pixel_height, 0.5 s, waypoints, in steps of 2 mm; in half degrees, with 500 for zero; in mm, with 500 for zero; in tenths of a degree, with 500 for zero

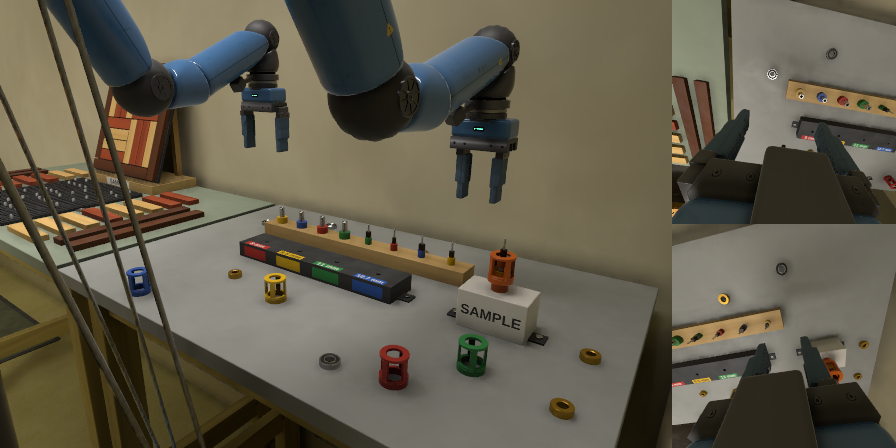R 240 186 773, 0 100 0, 79 0 -62, 46. L -159 147 1075, 0 100 0, 79 0 -61, 94. Base. Camera 1203, 0 30 95, 100 0 0

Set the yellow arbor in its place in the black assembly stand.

R478224481500500500500 L268168500 B500500500
